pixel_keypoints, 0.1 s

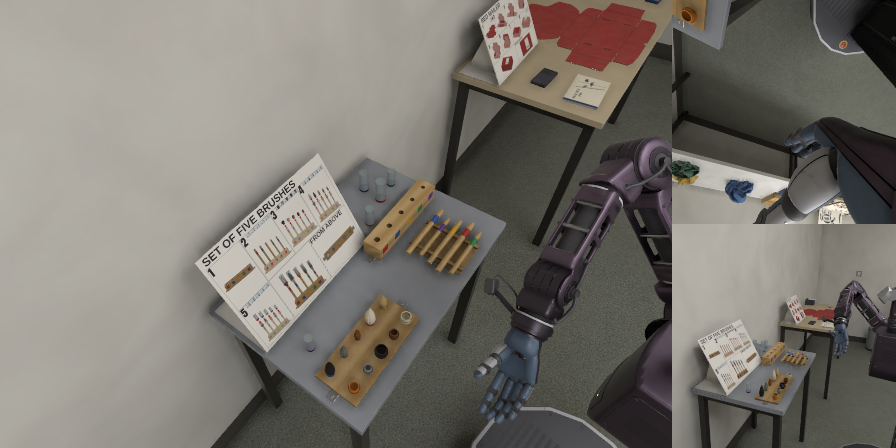R 230 264 714, -73 55 -41, 28 79 55, 81, tips 13 -10 103, 18 89 104, 3 90 105, -11 90 102, -24 88 86. Base. Camera 1058, -7 -63 -77

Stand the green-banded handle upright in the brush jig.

R680644501608612592617705496t500500500i500500500r500500500
